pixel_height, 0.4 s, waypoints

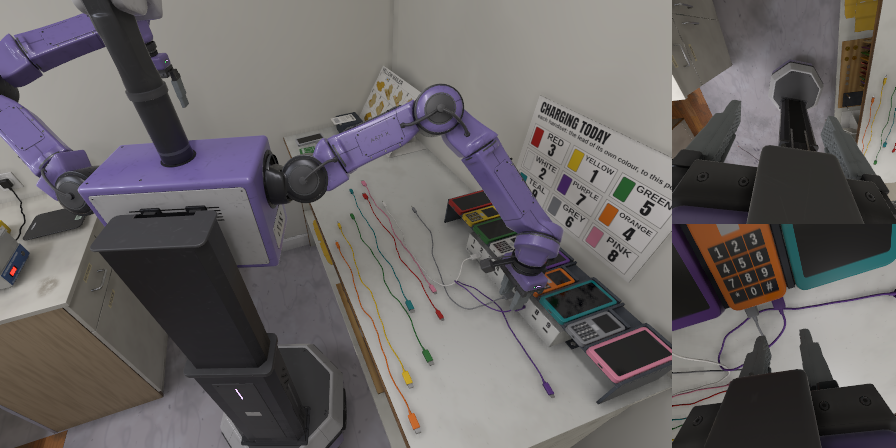R 375 729 485, 1 100 0, 19 0 -98, 36. L -508 340 918, 0 100 0, 100 0 -2, 94. Base. Camera 828, -6 67 74, 100 9 0

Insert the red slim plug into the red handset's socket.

R481292112500562500500 L165102488500500500500 B500500500
